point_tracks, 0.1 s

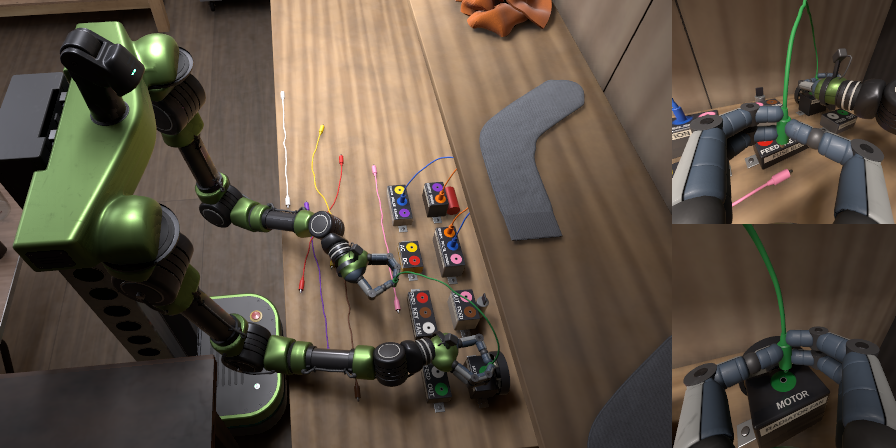R 357 322 1206, 95 27 -16, -31 73 -61, 3, tips 0 -9 123, 12 10 130, -12 12 131. L 150 143 1306, 91 35 -21, -41 79 -46, 3, tips 0 10 124, 12 -9 130, -12 -12 131. Base. Camera 1284, 0 -57 -82
0: (441.1, 349.7, 1.225)
1: (494.0, 361.4, 1.213)
2: (492.7, 370.6, 1.199)
3: (0.000, -0.009, 0.123)
4: (0.012, 0.010, 0.130)
5: (-0.012, 0.012, 0.131)
10: (351.4, 263.4, 1.331)
11: (394.9, 285.5, 1.300)
12: (398.3, 277.6, 1.311)
13: (0.000, 0.010, 0.124)
14: (0.012, -0.009, 0.130)
15: (-0.012, -0.012, 0.131)
base: (0.000, 0.000, 0.000)

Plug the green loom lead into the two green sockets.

0: (440.0, 349.9, 1.233)
1: (492.6, 362.2, 1.219)
2: (491.4, 370.1, 1.207)
3: (0.000, 0.010, 0.108)
4: (0.012, -0.010, 0.115)
5: (-0.012, -0.011, 0.115)
10: (351.5, 263.5, 1.332)
11: (395.2, 285.1, 1.301)
12: (398.1, 278.2, 1.310)
13: (0.000, -0.010, 0.109)
14: (0.012, 0.010, 0.116)
15: (-0.012, 0.009, 0.116)
